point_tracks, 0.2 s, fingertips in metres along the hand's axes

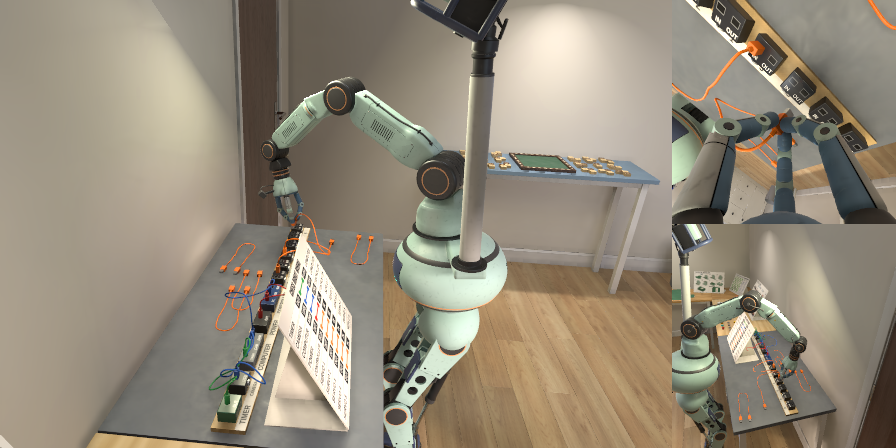R -155 -18 1766, 22 95 20, -9 -19 98, 7, tips 0 -15 146, 3 2 144, -14 9 146. Base. Camera 843, 4 -91 -41
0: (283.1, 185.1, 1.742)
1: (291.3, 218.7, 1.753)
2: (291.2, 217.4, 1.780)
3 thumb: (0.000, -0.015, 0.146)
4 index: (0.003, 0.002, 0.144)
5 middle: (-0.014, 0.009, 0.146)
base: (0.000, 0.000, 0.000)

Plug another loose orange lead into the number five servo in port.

0: (270.5, 192.1, 1.724)
1: (286.3, 222.8, 1.746)
2: (285.3, 221.9, 1.765)
3 thumb: (0.000, -0.010, 0.143)
4 index: (0.002, 0.001, 0.144)
5 middle: (-0.007, 0.002, 0.142)
